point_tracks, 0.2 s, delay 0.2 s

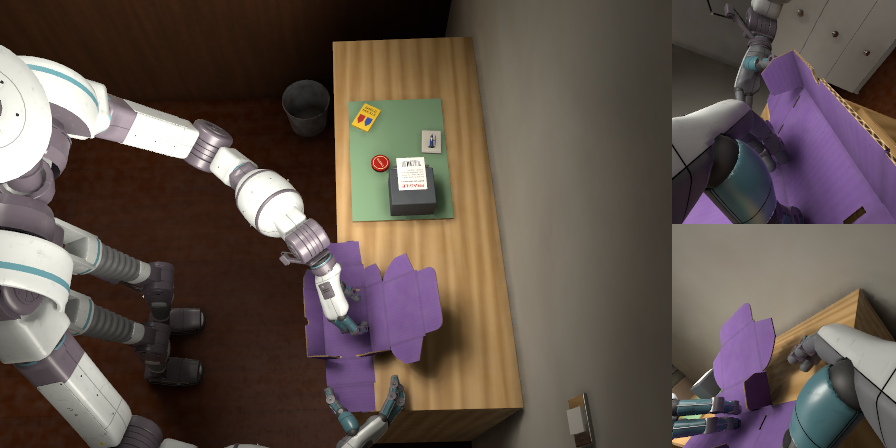R 64 396 1535, -11 -76 64, 98 -17 -4, 119, tips 22 -23 147, 30 139 148, 6 140 149. L 52 225 1621, 57 35 74, -9 -87 48, 55, tips 20 -20 153, 30 -96 154, 6 -96 155. Base. Camera 2393, -3 -42 -91
0: (368.4, 433.6, 1.458)
1: (333.3, 390.2, 1.537)
2: (389.7, 381.0, 1.532)
3: (0.022, -0.023, 0.147)
4: (0.030, 0.139, 0.148)
5: (0.006, 0.140, 0.149)
10: (328.0, 298.7, 1.532)
11: (353.6, 297.1, 1.639)
12: (356.7, 324.7, 1.603)
13: (0.020, -0.020, 0.153)
14: (0.030, -0.096, 0.154)
15: (0.006, -0.096, 0.155)
base: (0.000, 0.000, 0.000)

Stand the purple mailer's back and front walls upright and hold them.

0: (382.8, 405.1, 1.485)
1: (342.6, 367.4, 1.558)
2: (396.9, 353.3, 1.566)
3: (0.021, -0.026, 0.145)
4: (0.030, 0.143, 0.146)
5: (0.006, 0.142, 0.148)
10: (329.4, 300.2, 1.550)
11: (353.8, 297.7, 1.660)
12: (357.2, 327.6, 1.620)
13: (0.030, -0.016, 0.154)
14: (0.032, -0.102, 0.155)
15: (0.005, -0.096, 0.155)
